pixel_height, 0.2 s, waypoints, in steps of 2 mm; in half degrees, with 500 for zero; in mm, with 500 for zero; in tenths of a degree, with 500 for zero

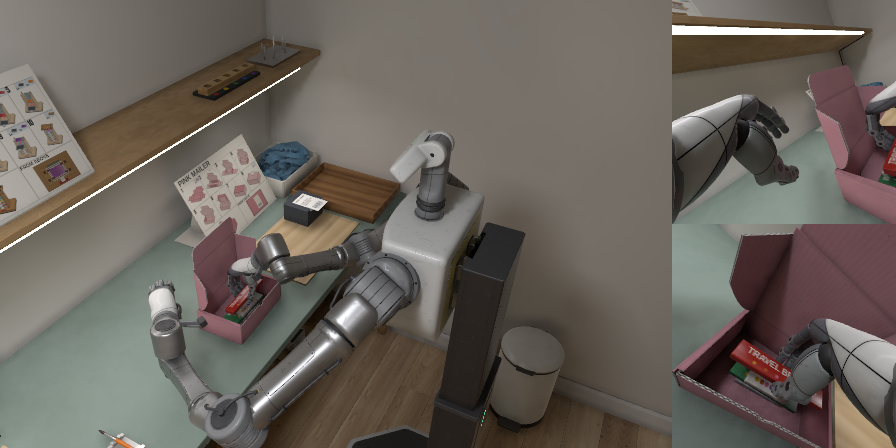R -260 1260 1405, 0 100 1, -91 0 42, 27, tips 15 26 134, 25 70 136, 7 70 135, -11 70 132. L -426 1158 1250, -4 74 67, 44 61 -65, 56, tips 13 -15 134, 24 -87 136, 7 -87 135, -12 -88 131. Base. Camera 2171, 1 58 82, 100 -2 0

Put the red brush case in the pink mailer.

R240298444500500501485t501515497i498492498m500496499r500497499 L173301506500500500501t500501500i500500500m500500500r500500500 B500500500
